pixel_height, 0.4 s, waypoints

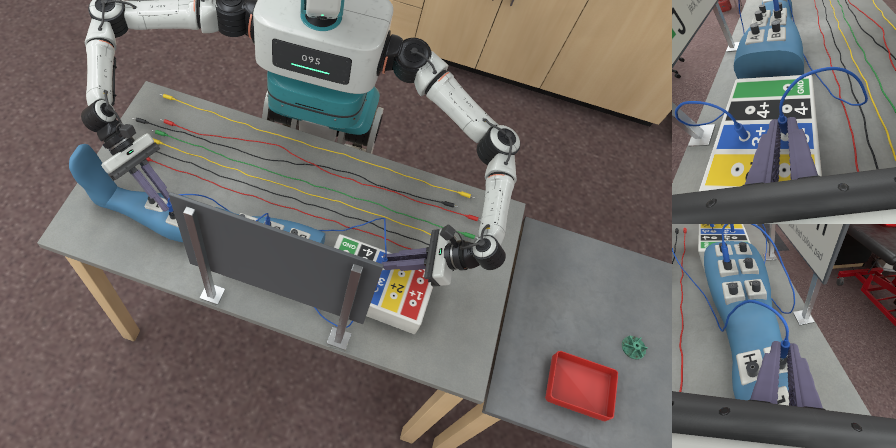R -315 1311 766, 59 60 -55, -68 0 -73, 11. L 237 1340 642, -77 61 17, 22 0 98, 11. Base. Camera 1449, 7 87 48, 100 -8 0

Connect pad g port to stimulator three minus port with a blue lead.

R168208109500500500489 L386266082499500499489 B500500500
